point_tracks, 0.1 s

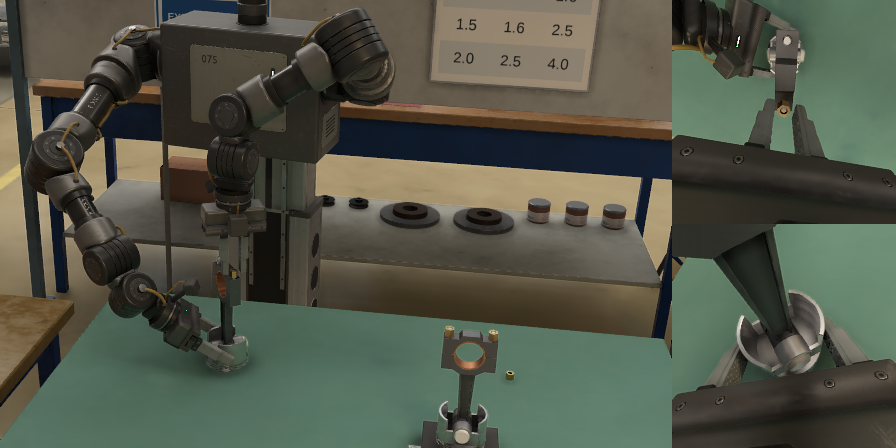R -216 239 1869, 79 51 35, 16 38 -91, 80. L -188 78 1771, -4 92 38, 95 -8 30, 22. Camera 969, 4 -92 -38
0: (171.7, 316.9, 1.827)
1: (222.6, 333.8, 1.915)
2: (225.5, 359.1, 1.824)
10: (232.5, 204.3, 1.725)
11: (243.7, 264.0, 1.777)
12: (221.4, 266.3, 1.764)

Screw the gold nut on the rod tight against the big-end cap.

0: (171.6, 316.7, 1.827)
1: (222.7, 335.2, 1.909)
2: (225.3, 357.1, 1.830)
10: (232.5, 203.9, 1.725)
11: (243.4, 261.4, 1.785)
12: (221.6, 268.2, 1.755)
